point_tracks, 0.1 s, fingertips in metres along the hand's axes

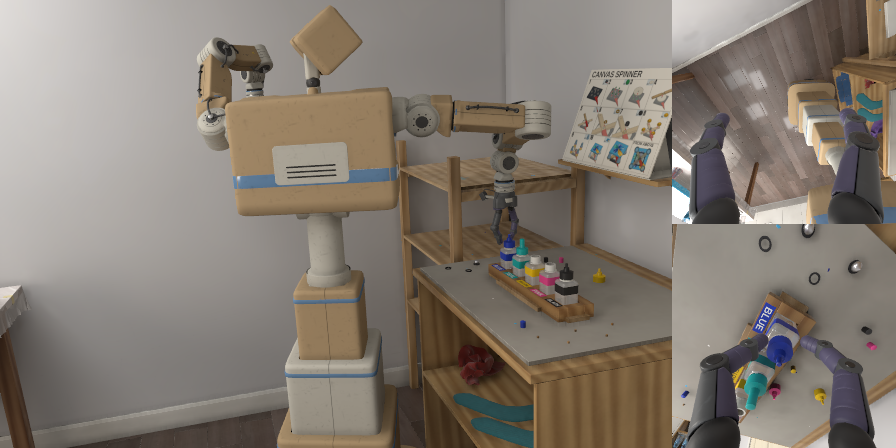R 519 42 1892, 8 97 24, 77 -21 60, 37, tips 0 -27 146, 0 27 146. L -264 -284 2142, 8 97 24, 99 -4 -15, 126, tips 0 75 146, 0 -74 147. Base. Camera 679, -8 -97 -24
0: (503.7, 198.5, 1.863)
1: (498.6, 238.8, 1.874)
2: (509.8, 234.6, 1.909)
3 thumb: (0.000, -0.027, 0.146)
4 index: (0.000, 0.027, 0.146)
10: (255.4, 106.3, 2.113)
11: (279.6, 140.0, 2.131)
12: (238.9, 142.6, 2.153)
13 thumb: (0.000, 0.075, 0.146)
14 index: (0.000, -0.074, 0.147)
base: (0.000, 0.000, 0.000)

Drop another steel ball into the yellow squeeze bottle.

0: (496.1, 196.6, 1.896)
1: (494.1, 236.2, 1.905)
2: (499.2, 232.1, 1.945)
3 thumb: (0.000, -0.023, 0.146)
4 index: (0.000, 0.022, 0.146)
10: (255.5, 106.3, 2.113)
11: (279.7, 140.0, 2.132)
12: (239.0, 142.6, 2.153)
